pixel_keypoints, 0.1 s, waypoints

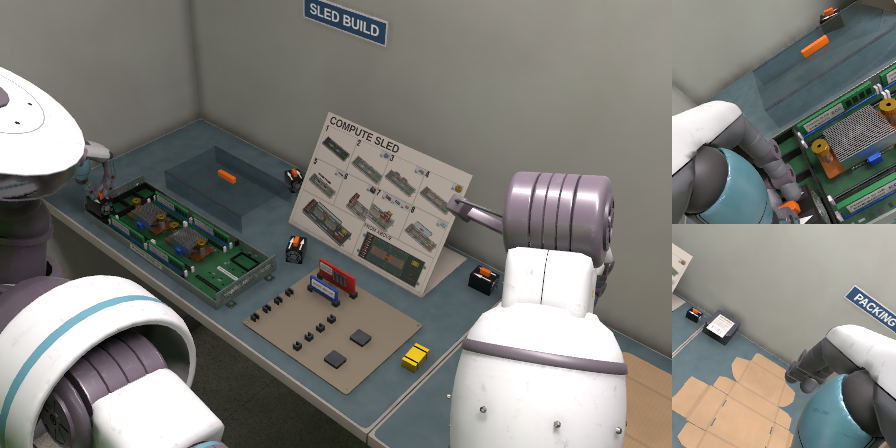R 251 113 857, -2 80 60, 67 -44 60, 119, tips 21 -14 152, 30 130 154, 6 130 155. L -591 -82 1819, -2 80 59, -64 44 -62, 5, tips 20 -45 153, 33 -70 155, 9 -70 154. Base. Camera 1133, 2 -80 -60

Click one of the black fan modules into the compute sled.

R734521500681688500739597500t500500500i500500500 L256390502261455503267450501t501487496i499507497m499505497 B500500500
